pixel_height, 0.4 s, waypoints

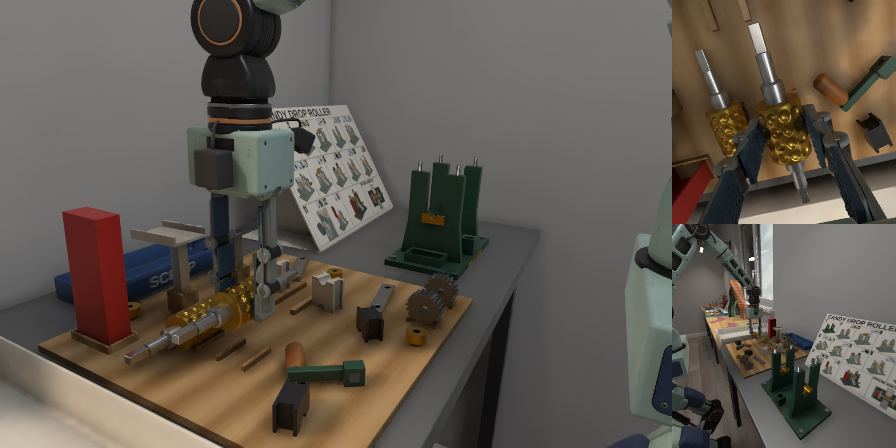R -95 226 488, 0 100 0, 87 0 -50, 43. Base. Camera 312, 1 28 96, 100 -3 0

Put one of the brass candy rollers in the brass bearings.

R326211154500500500489 B500500500
